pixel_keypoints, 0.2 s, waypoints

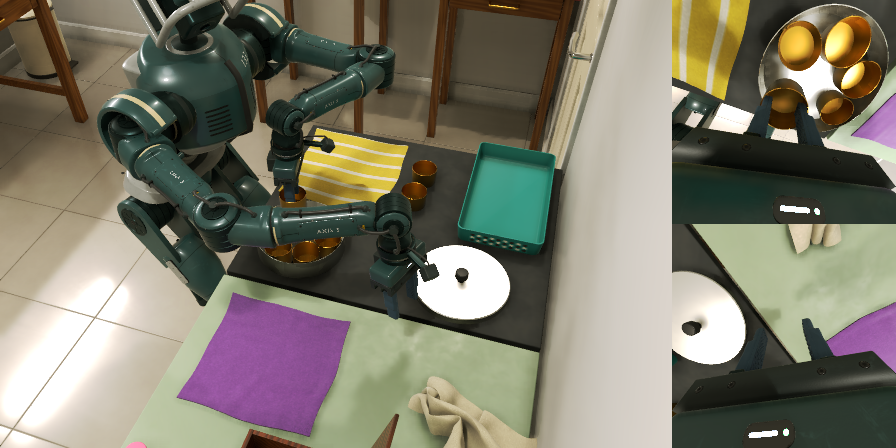R 126 148 1197, 14 77 62, -64 55 -54, 50. L -97 -65 1423, 2 71 70, -13 70 -70, 33. Base. Camera 1057, -2 -71 -70

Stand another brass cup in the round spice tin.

R560545500 L452403507454479504459450510 B500500500
